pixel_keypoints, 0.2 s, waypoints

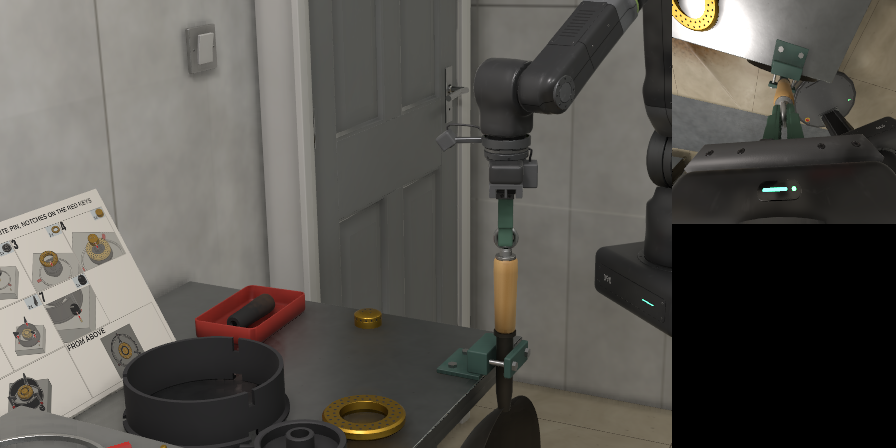R 250 18 1569, 4 96 28, 15 -29 95, 7. Base. Camera 688, -3 -96 -28

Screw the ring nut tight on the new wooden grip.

R669398499665518502671513496 B500500500
